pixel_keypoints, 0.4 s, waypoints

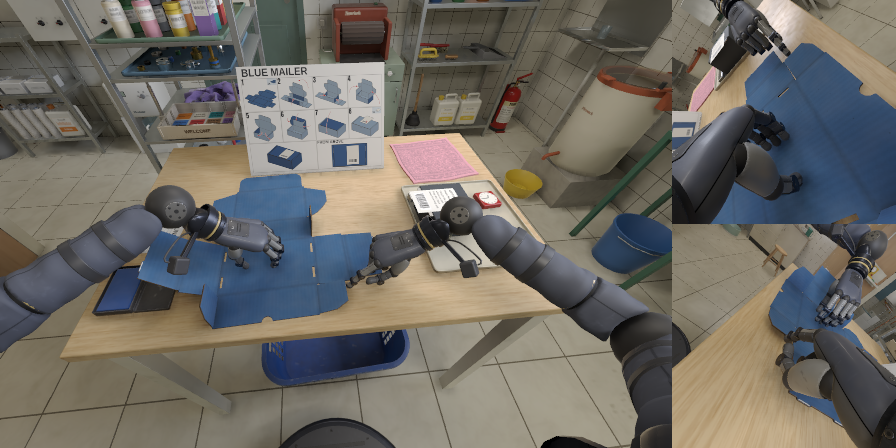R 93 124 611, -21 68 70, -97 -4 -25, 0, tips 33 78 95, 28 114 120, 5 40 64, -10 37 59, -22 38 55. L -174 88 618, -1 60 80, -99 11 -9, 46, tips 15 -16 124, 21 -78 125, 4 -78 125, -12 -78 122, -28 -80 109. Base. Camera 534, 0 -67 -74

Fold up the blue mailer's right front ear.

R557534510542583509534583509t500500501i500496501m500500500r500500500l500500500 L410516518407564513439559513t500501501i500495501m500500500r500500500l500500500 B500500499
